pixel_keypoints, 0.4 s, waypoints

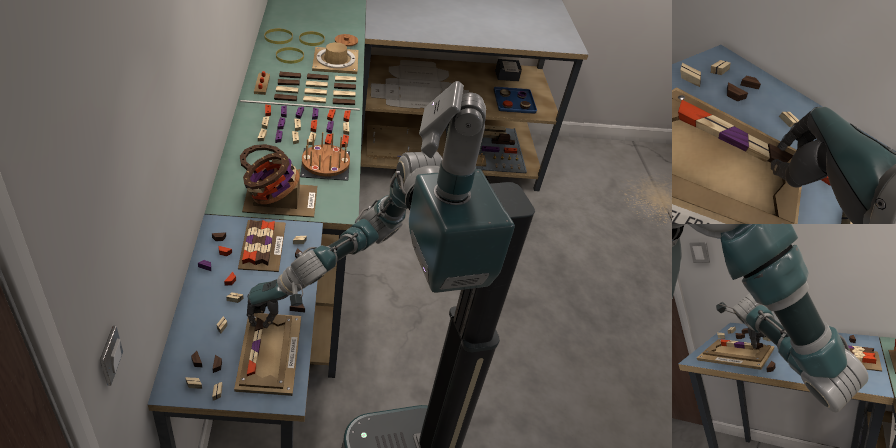R -205 264 1773, -17 82 54, -99 -16 -5, 7, tips 16 31 124, 16 59 126, 7 45 62, -10 43 56, -22 42 51. Base. Camera 1433, 5 -74 -67

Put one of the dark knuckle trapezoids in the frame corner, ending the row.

R428594501426646501419644501t503512497i502488496m500500500r500500500l500500500 B500500500
